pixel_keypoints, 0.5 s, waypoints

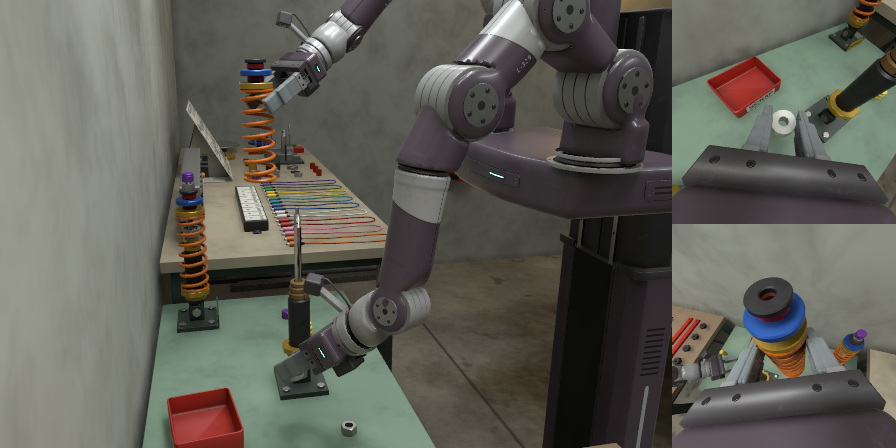R -133 -218 1099, -66 67 -33, -60 -22 77, 58. L -66 214 935, -67 47 57, 53 -24 82, 33. Base. Camera 1274, 0 -96 -28

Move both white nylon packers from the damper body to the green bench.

R470258500436318503416315496 L510745516465774508449794517 B500500500
